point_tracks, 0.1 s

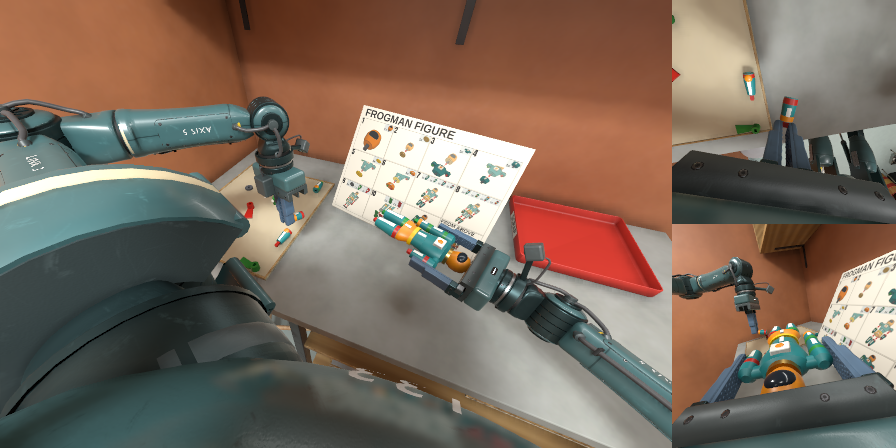R 180 41 490, -75 -50 43, 66 -52 54, 102. L -107 -14 566, 4 79 61, 72 40 -56, 7. Base. Head 47 44. Camera 525, 0 -72 -69
0: (494.4, 282.8, 0.438)
1: (414.1, 264.4, 0.457)
2: (443.7, 227.8, 0.523)
10: (276.1, 166.0, 0.493)
11: (289.9, 219.1, 0.559)
12: (282.4, 214.4, 0.574)
base: (0.000, 0.000, 0.000)
head: (0.819, 0.767)

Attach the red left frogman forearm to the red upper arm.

0: (494.4, 282.8, 0.438)
1: (415.5, 262.6, 0.459)
2: (442.6, 229.0, 0.520)
10: (297.5, 166.3, 0.473)
11: (307.5, 221.1, 0.540)
12: (304.4, 216.0, 0.554)
